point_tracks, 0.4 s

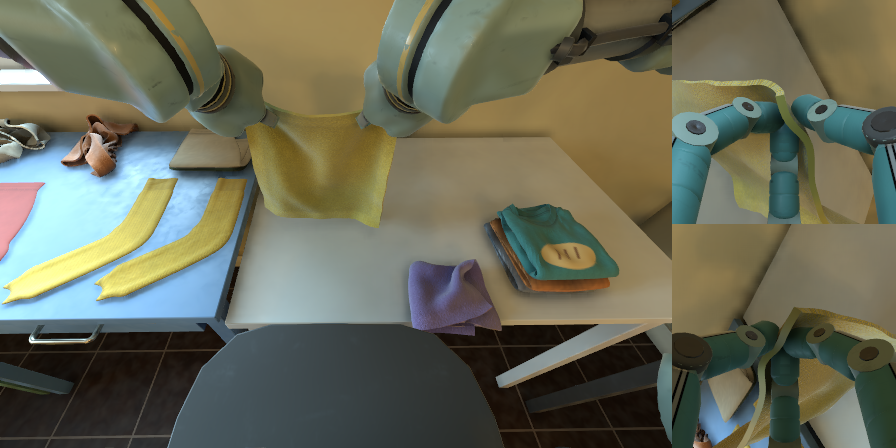R 75 -175 410, 0 -24 97, 0 97 24, 1, tips 0 -11 145, 5 6 144, -6 5 144. L -126 -175 410, 1 -24 97, 0 -97 -24, 2, tips 0 14 145, 6 -4 143, -5 -3 142. Base. Head 0 49. Camera 1294, 0 -66 -75
0: (404.0, 88.8, 0.293)
1: (384.9, 100.2, 0.407)
2: (384.2, 115.2, 0.412)
3: (0.000, -0.011, 0.145)
4: (0.005, 0.006, 0.144)
5: (-0.006, 0.005, 0.144)
10: (218.3, 88.5, 0.293)
11: (251.6, 100.3, 0.407)
12: (252.7, 115.6, 0.413)
13: (0.000, 0.014, 0.145)
14: (0.006, -0.004, 0.143)
15: (-0.005, -0.003, 0.142)
base: (0.000, 0.000, 0.000)
head: (-0.001, 0.850)

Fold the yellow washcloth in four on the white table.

0: (403.9, 88.8, 0.295)
1: (384.9, 100.7, 0.409)
2: (384.3, 114.7, 0.414)
3: (0.000, -0.001, 0.140)
4: (-0.006, -0.004, 0.137)
5: (0.005, -0.003, 0.136)
10: (219.1, 88.5, 0.295)
11: (252.1, 100.8, 0.409)
12: (253.1, 114.9, 0.414)
13: (0.000, 0.003, 0.140)
14: (-0.003, 0.002, 0.137)
15: (0.003, 0.002, 0.138)
base: (-0.004, 0.001, 0.000)
head: (-0.001, 0.848)
